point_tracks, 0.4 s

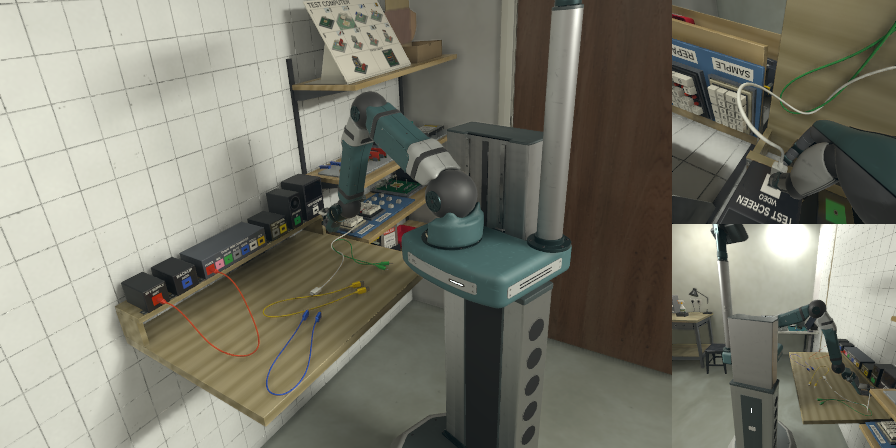R -43 -39 1750, -44 -40 80, -5 90 43, 0, tips 16 38 124, 16 59 125, 7 45 63. Base. Camera 1589, -11 -91 -40
0: (338.0, 225.7, 1.654)
1: (323.2, 209.8, 1.746)
2: (323.0, 214.8, 1.755)
3: (0.016, 0.038, 0.124)
4: (0.016, 0.059, 0.125)
5: (0.007, 0.045, 0.063)
base: (0.000, 0.000, 0.000)

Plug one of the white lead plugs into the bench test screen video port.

0: (337.2, 224.3, 1.660)
1: (322.3, 209.0, 1.752)
2: (322.2, 214.0, 1.761)
3: (0.017, 0.051, 0.119)
4: (0.018, 0.045, 0.120)
